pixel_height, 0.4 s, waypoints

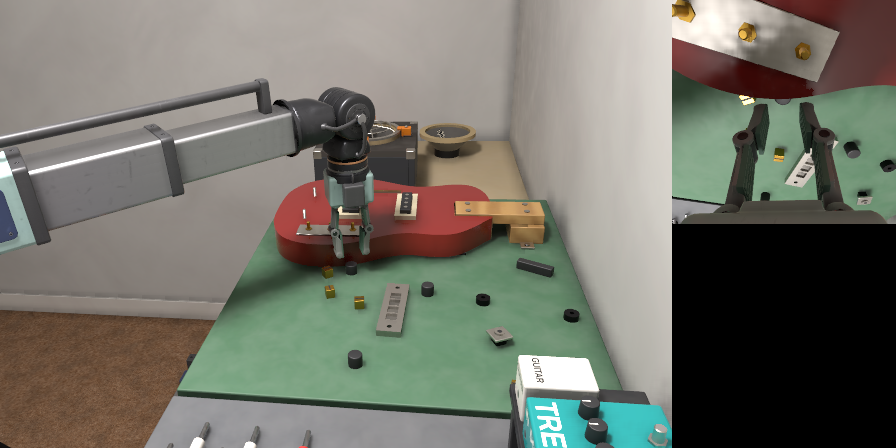R 2 470 881, 0 100 0, 98 0 19, 31. Base. Camera 526, -2 44 90, 100 5 0

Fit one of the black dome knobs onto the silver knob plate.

R351263020500500500500
